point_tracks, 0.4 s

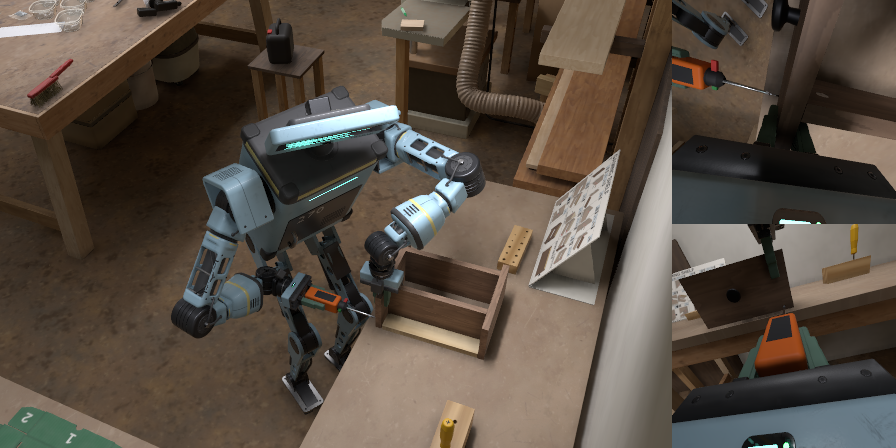R -34 231 2007, 89 26 -37, -45 63 -63, 42. L 130 217 1883, 5 73 68, 91 24 -33, 18. Base. Camera 2312, -5 -73 -68
0: (289.6, 287.8, 2.052)
1: (328.5, 292.3, 2.026)
2: (319.2, 306.7, 1.987)
10: (380.7, 270.2, 1.802)
11: (387.2, 301.1, 1.877)
12: (374.7, 297.4, 1.889)
base: (0.000, 0.000, 0.000)

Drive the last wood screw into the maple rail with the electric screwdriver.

0: (288.4, 286.9, 2.051)
1: (326.7, 292.0, 2.023)
2: (318.9, 304.2, 1.989)
10: (380.1, 270.2, 1.802)
11: (383.9, 300.3, 1.879)
12: (377.3, 298.3, 1.886)
